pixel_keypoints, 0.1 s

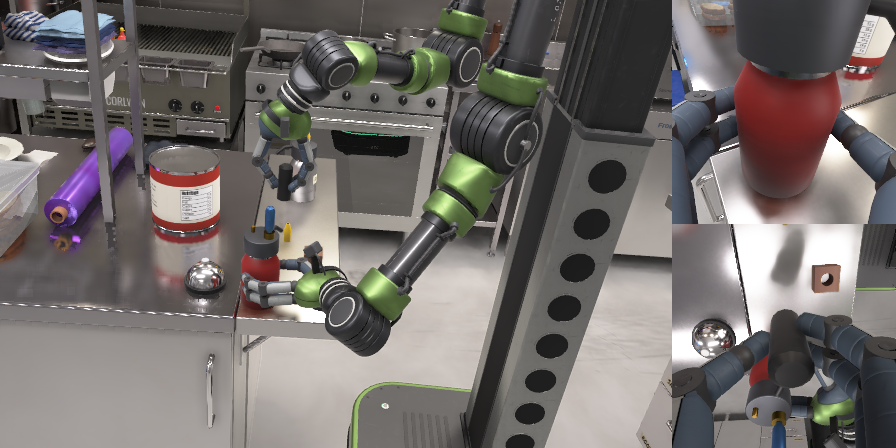R -96 -78 1122, -7 87 48, 100 4 7, 16, tips 0 -16 144, 12 17 146, -12 17 146. L -127 87 1066, -87 -15 47, 49 -38 78, 57, tips 0 38 145, 12 -36 146, -12 -36 146. Base. Camera 652, 9 -87 -48

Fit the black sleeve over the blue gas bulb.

R443330434436431436448429440t500512495i500490496m500490496 L485594500437561495416586506t500474494i500521496m500522496 B500500500
